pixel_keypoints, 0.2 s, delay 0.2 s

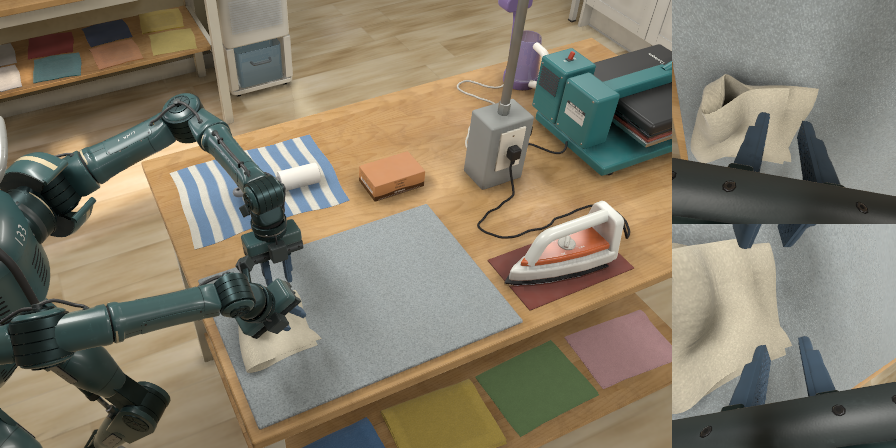R -85 184 1330, 42 31 85, 75 -64 -13, 30. L -118 112 1403, 8 80 60, 91 -30 28, 30. Camera 1129, -2 -72 -69

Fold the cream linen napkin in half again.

R423611489446642490465617490 L433500490454564490430576490
